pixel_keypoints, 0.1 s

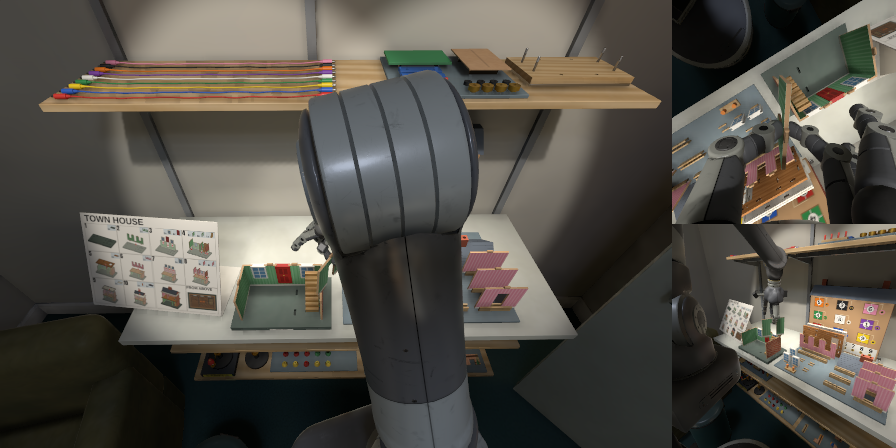R -9 83 807, -17 65 74, -84 -49 23, 0, tips 0 -12 175, 30 94 177, 0 11 177, -30 95 176. Base. Camera 890, 0 -72 -70

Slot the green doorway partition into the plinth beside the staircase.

R483503499480550499472545497t500521489i500500500m500467481r500500500 B500500500
